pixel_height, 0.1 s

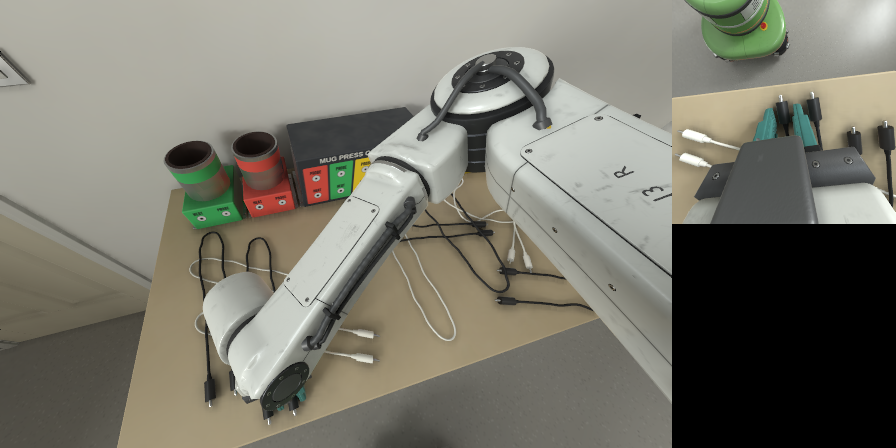R -78 478 -13, 12 93 -36, -95 0 -32, 27. Base. Head -14 54. Camera 496, 0 81 58, 100 0 0

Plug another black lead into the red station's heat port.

R289392018500500500473 B500500500 E499500
